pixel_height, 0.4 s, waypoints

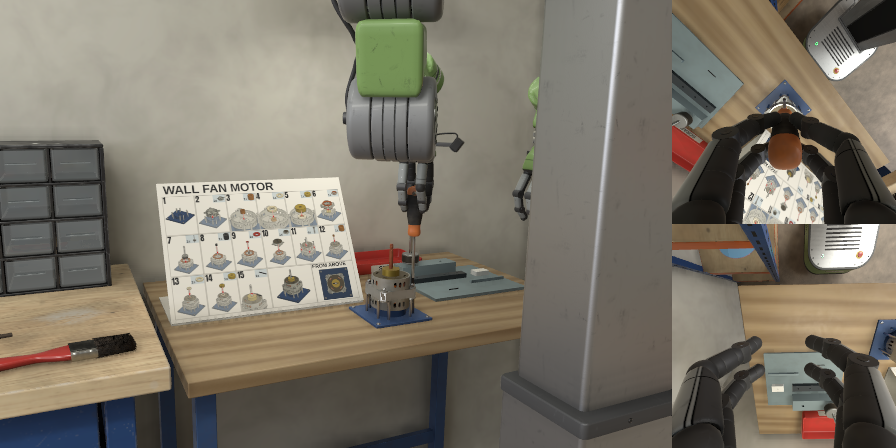R 449 218 1279, 0 100 0, -91 0 -41, 48, tips 19 -32 146, 18 32 147, -18 32 147, -18 -32 147. L 161 186 1190, 0 100 0, -34 0 -94, 7, tips 19 13 146, 18 -11 146, -18 -11 146, -18 12 146. Base. Camera 423, 0 19 98, 100 -1 0

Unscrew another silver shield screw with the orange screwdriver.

R541213206500500500501i500500501m500499500r500500500 L414203239500418500493t499490496i502518491m502517492r502479490 B500500500
